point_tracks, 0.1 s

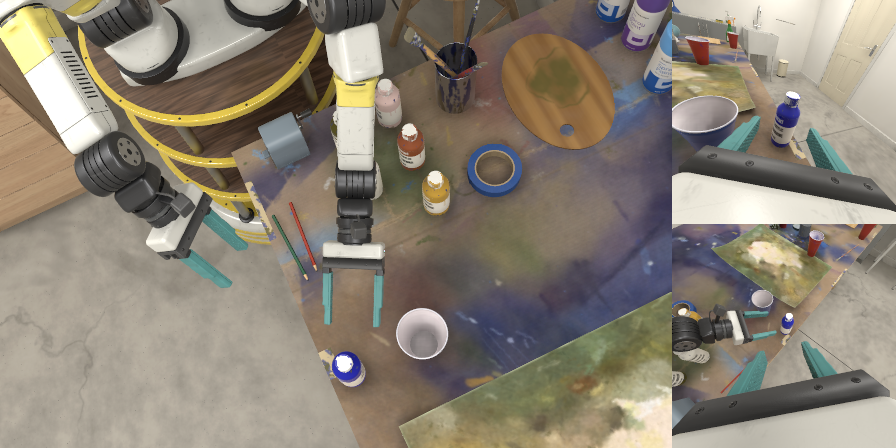R -172 62 1235, 57 56 60, -31 82 -48, 60. L 31 177 1422, -2 100 7, -99 -3 16, 80. Camera 1517, -14 -33 -93
0: (178.2, 219.5, 1.163)
1: (238.3, 240.9, 1.254)
2: (220.0, 282.5, 1.216)
10: (353.0, 253.8, 1.414)
11: (325.2, 316.2, 1.430)
12: (378.1, 319.0, 1.414)

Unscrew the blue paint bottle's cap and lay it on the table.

0: (188.9, 223.7, 1.158)
1: (246.5, 244.8, 1.252)
2: (229.4, 286.6, 1.212)
10: (350.9, 268.3, 1.433)
11: (323.2, 329.8, 1.448)
12: (375.5, 332.8, 1.432)
